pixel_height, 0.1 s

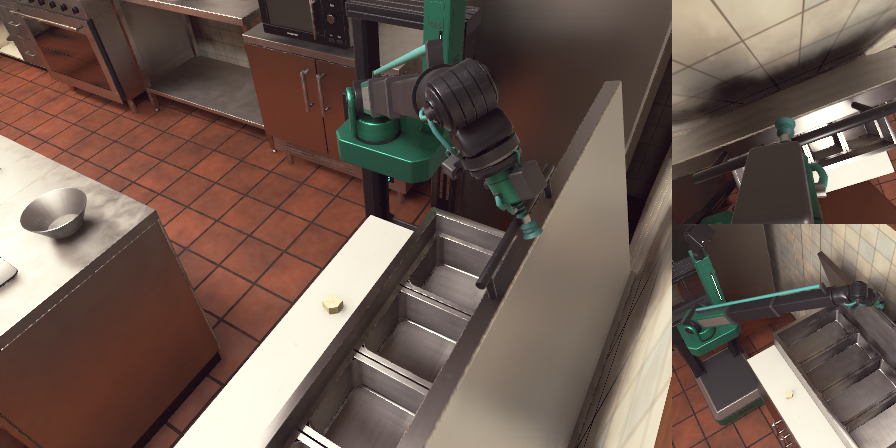R 197 481 445, 43 78 -45, -69 -3 -72, 40. Camera 1121, -7 70 71, 99 10 0

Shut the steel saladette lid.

R498229625500503496500
